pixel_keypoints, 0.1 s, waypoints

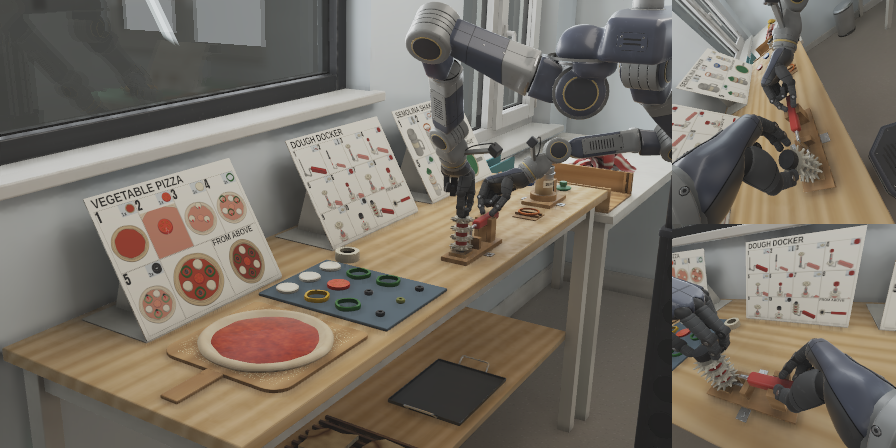R 390 -33 2152, -38 88 -29, -82 -18 55, 2, tips 15 35 123, 16 60 124, 6 44 73, -10 40 65, -21 39 59. L 307 -37 2029, 1 95 30, -35 28 -89, 36, tips 15 -21 124, 23 -73 126, 7 -72 125, -10 -40 66, -21 -39 60. Base. Camera 713, 0 -95 -31

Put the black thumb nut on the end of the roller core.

R665419501653480502648479500t501505499i500497499m500500497r500500498l501500499 L627404500627479501624471499t500499500i501500500m500500500r500500500l499500500 B500499500
